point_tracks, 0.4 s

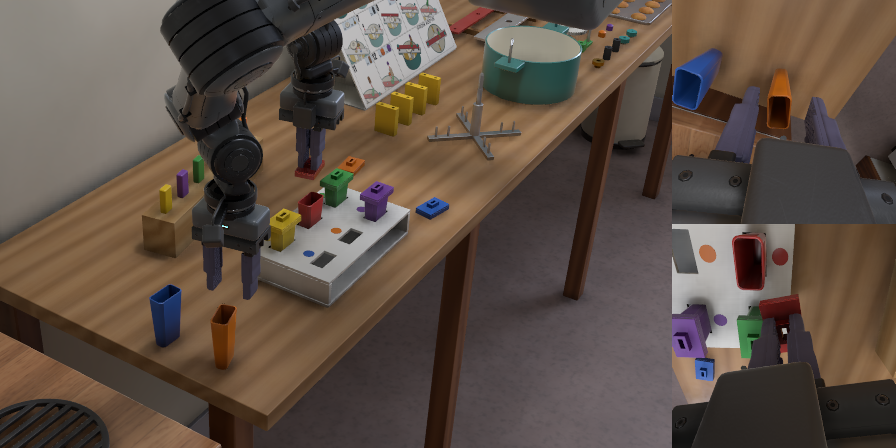R -43 -107 1737, -4 85 53, -95 -21 25, 12. L -144 82 1456, -4 85 53, 93 22 -28, 44. Base. Camera 969, 4 -85 -53
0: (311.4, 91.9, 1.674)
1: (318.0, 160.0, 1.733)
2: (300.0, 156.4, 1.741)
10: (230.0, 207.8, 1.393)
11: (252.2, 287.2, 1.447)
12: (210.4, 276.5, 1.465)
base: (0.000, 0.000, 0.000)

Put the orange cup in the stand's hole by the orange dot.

0: (312.9, 100.7, 1.620)
1: (316.2, 170.4, 1.680)
2: (305.6, 166.9, 1.688)
10: (219.8, 218.0, 1.371)
11: (243.0, 298.1, 1.425)
12: (200.3, 287.4, 1.443)
